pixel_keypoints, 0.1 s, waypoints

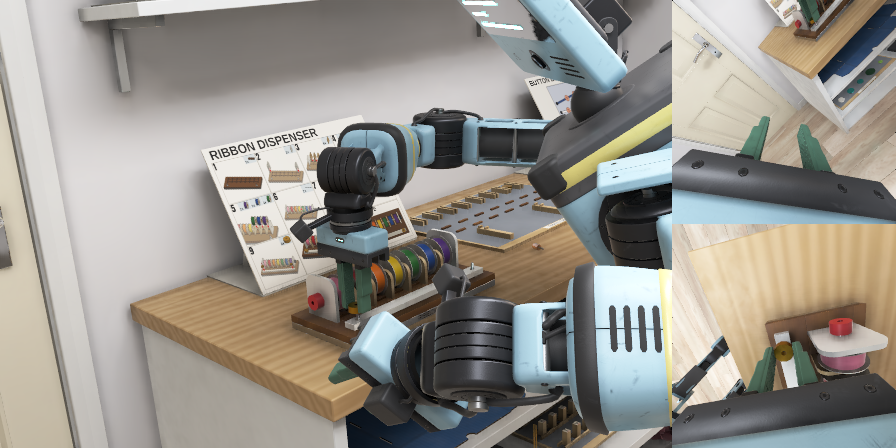R 31 121 1224, 7 96 27, -68 -15 72, 25. L 24 164 790, -42 31 85, 76 63 14, 40. Base. Camera 523, -8 -96 -28

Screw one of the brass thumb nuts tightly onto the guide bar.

R515507502527621506513614498 L583714500545769501500716501
